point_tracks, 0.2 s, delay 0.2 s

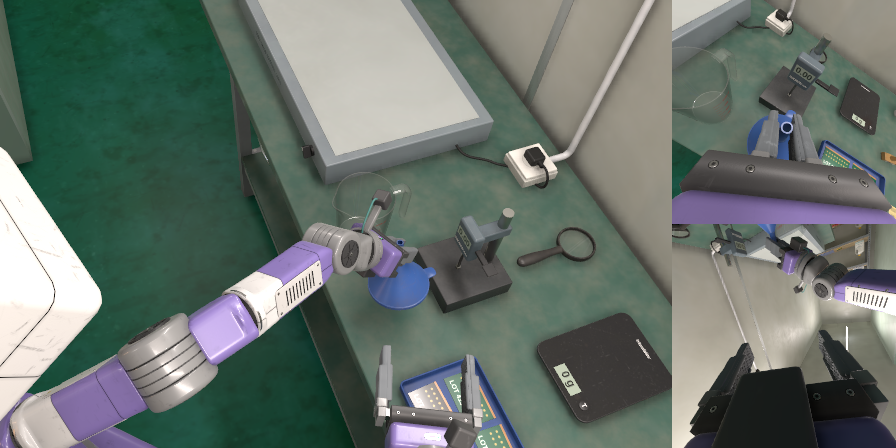R 114 176 850, 7 -75 66, -99 -12 -3, 94. L 120 47 1198, 57 5 82, 68 53 -50, 19. Camera 1211, 5 -56 -83
0: (427.5, 455.5, 0.771)
1: (470.3, 367.7, 0.852)
2: (380.7, 357.4, 0.848)
10: (366.5, 248.6, 1.099)
11: (410.6, 255.7, 1.188)
12: (394.6, 243.6, 1.208)

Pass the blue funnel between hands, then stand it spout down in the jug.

0: (431.8, 418.2, 0.790)
1: (458.0, 328.6, 0.875)
2: (370.6, 338.5, 0.873)
10: (346.5, 242.9, 1.092)
11: (393.0, 247.8, 1.179)
12: (383.4, 244.3, 1.192)
